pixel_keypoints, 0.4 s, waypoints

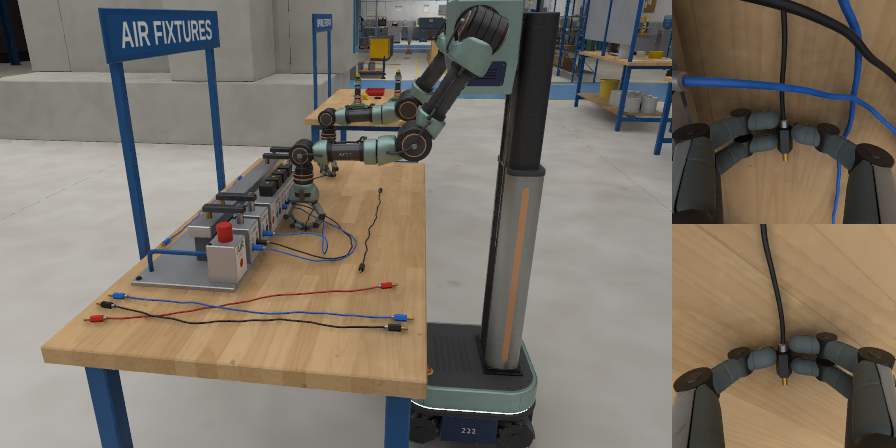R -29 -193 2117, 0 93 37, -48 -32 81, 11, tips 0 -16 130, 12 13 131, -12 13 131. L -94 14 1592, 0 93 37, 99 5 -13, 11, tips 0 15 130, 12 -13 131, -12 -13 131. Base. Camera 584, -1 -93 -37

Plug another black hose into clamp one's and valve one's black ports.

R492384500493428502491427498t500505496i500494497m500494497 L467449500472506500464505500t500497498i500504498m500504498 B500500500
